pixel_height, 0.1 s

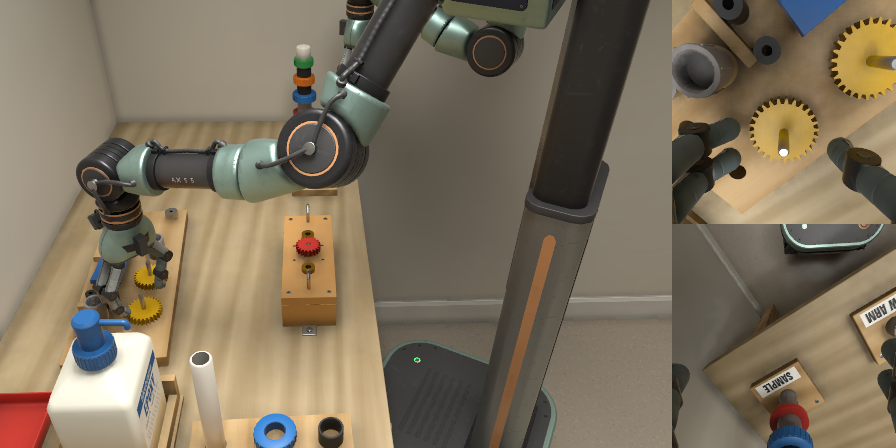R 56 563 1323, 0 100 0, -46 0 -89, 126, tips 0 -75 146, 12 74 147, -12 74 147. L -311 684 740, 0 100 0, 62 0 79, 59, tips 0 38 145, 12 -38 146, -12 -37 146. Base. Camera 751, 1 59 81, 100 -1 0

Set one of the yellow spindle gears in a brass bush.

R357080188i500500500m500500500 L142302045500500500501t500501500i500499500m500499500
